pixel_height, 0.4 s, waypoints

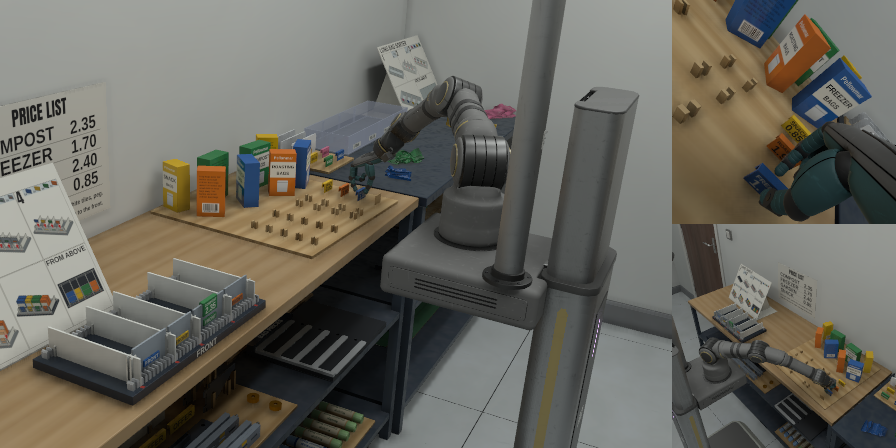R 112 717 2111, -1 100 0, -88 -1 48, 9, tips 13 24 105, 13 55 105, 5 37 62. Base. Camera 757, 2 36 93, 100 -6 0

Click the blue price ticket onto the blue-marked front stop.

R360188038500500500496t500504500i500497500m500500500 B500500500
